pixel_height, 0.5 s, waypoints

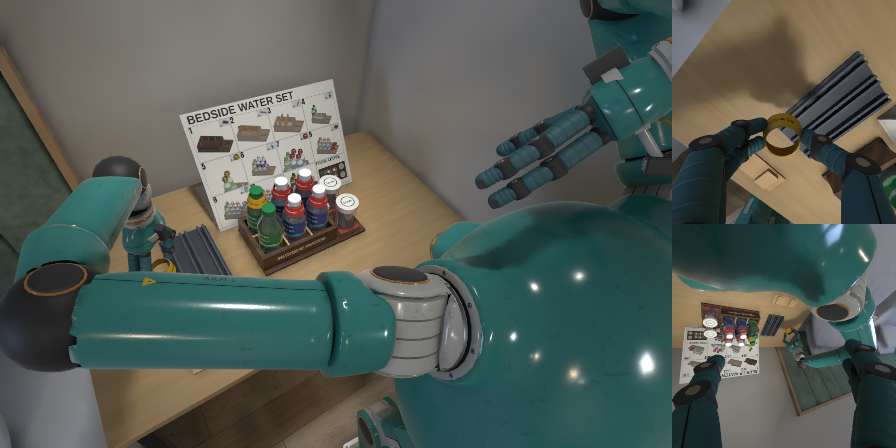R 208 250 325, -62 78 9, -46 -28 -84, 126, tips 0 -75 146, 12 74 147, -12 74 147. L -297 649 437, 1 100 1, 21 -1 98, 36, tips 0 26 145, 12 -26 147, -12 -28 147. Base. Camera 775, 6 75 66, 100 -9 0

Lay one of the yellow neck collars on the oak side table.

R503163526500501499500t500500500i500500500m500500500 L124303056500499501486t500492498i500505499m500507499 B499500500
